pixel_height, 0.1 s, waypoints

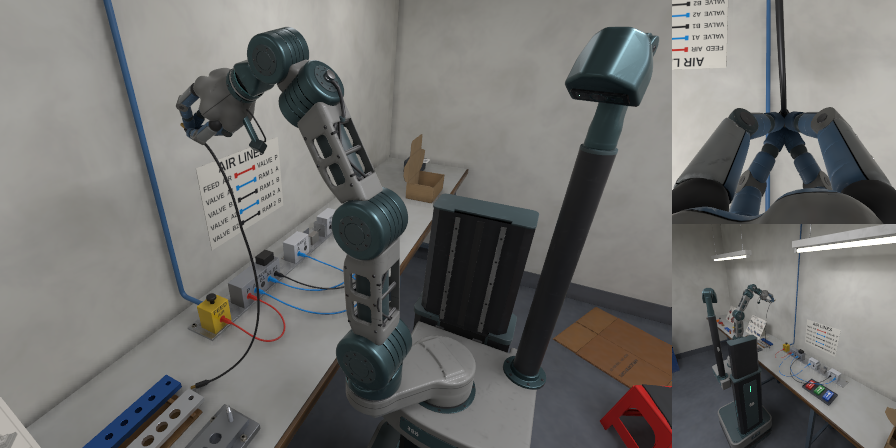R -275 166 726, -73 50 47, -68 -62 -40, 2, tips 0 -13 159, 14 0 159, 0 9 157, -7 0 157. Base. Camera 822, 0 47 88, 100 1 0

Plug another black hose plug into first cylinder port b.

R212121655500504500498t500539469i448500450m500454454r547500452 B500500500
